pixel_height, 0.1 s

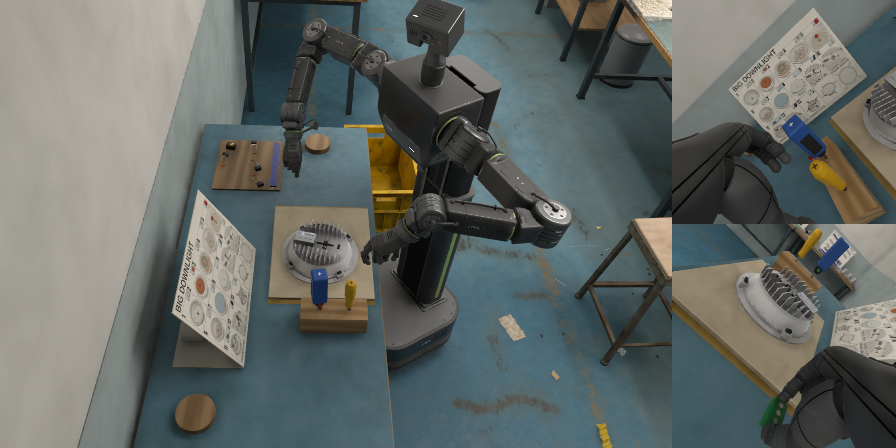R -69 1327 1458, 0 100 1, 3 1 -100, 12, tips 13 22 104, 12 55 105, 5 38 53, -9 36 47, -18 35 43. L 170 1120 917, 1 100 0, 99 -1 11, 53, tips 13 -7 104, 20 -72 105, 5 -72 105, -9 -34 55, -18 -32 50. Base. Camera 1410, 4 74 68, 100 -5 0

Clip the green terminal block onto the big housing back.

R304180098499505500488t501514496i502486496m500500500r500499501l500500500 L380258290500500500501t500501500i500500500m500500500r500500499l501500499 B500500500
